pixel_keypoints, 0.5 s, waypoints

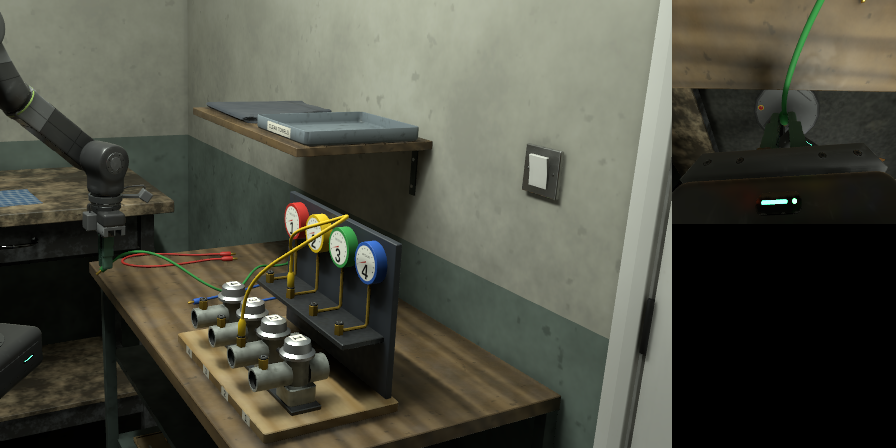R -501 82 1716, -7 96 26, 58 25 -78, 12. Base. Camera 648, 5 -96 -27

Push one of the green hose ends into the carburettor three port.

R292483397312559412316563416 B500500500
